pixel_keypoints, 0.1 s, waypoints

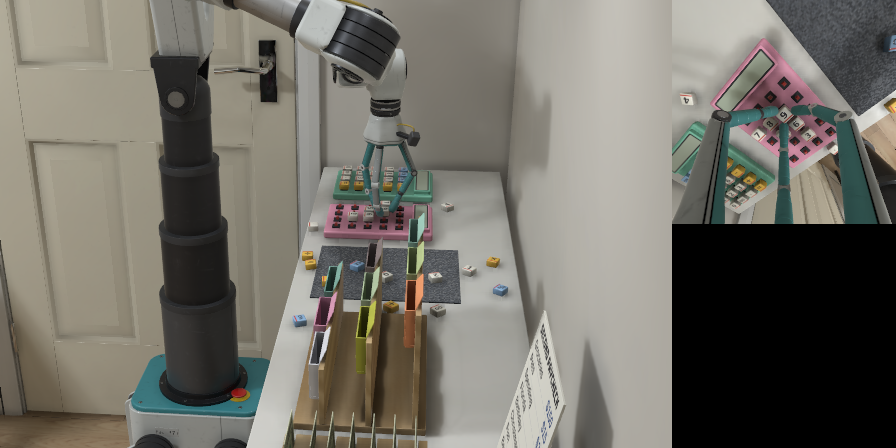R 97 -33 2024, 0 91 41, -98 8 -17, 23, tips 0 -17 200, 16 10 200, -15 9 200. Base. Camera 853, 0 -91 -41

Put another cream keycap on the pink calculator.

R548396501553477501540478502t500502499i497498499m504498499 B500500500
